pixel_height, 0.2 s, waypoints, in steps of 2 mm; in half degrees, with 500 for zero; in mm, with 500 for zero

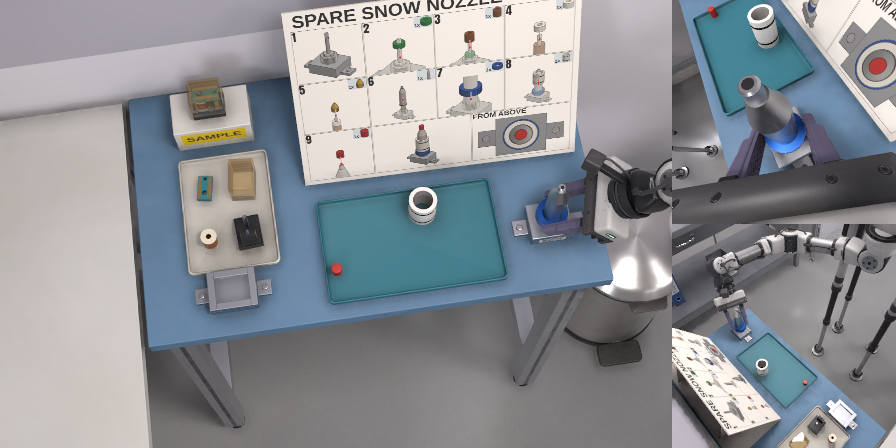R 257 1550 596, -68 73 11, 15 0 99, 44. Camera 2465, -4 94 35, 100 4 0

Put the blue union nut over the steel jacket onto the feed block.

R553212457499534499496
